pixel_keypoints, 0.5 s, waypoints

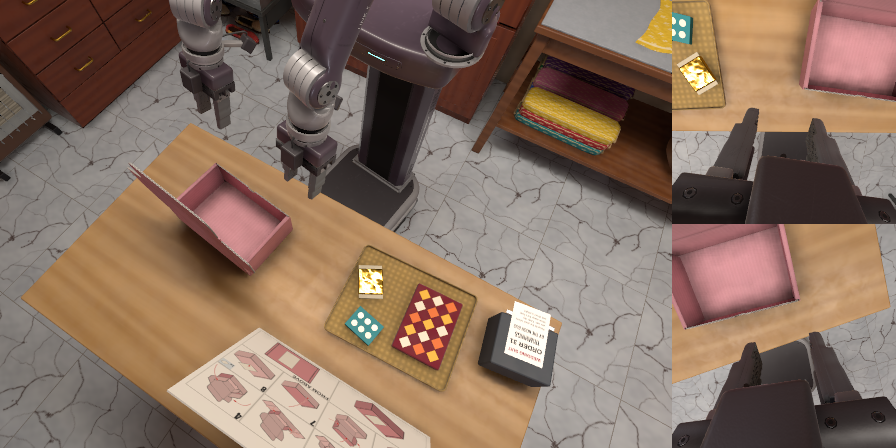R -253 -228 764, -15 54 83, -75 -61 26, 50. L -63 -80 697, -14 54 83, -76 -59 26, 50. Base. Camera 1656, 1 -42 -91

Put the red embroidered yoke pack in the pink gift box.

R370257498390349499368322498 L472367499454421499481452499 B504634456
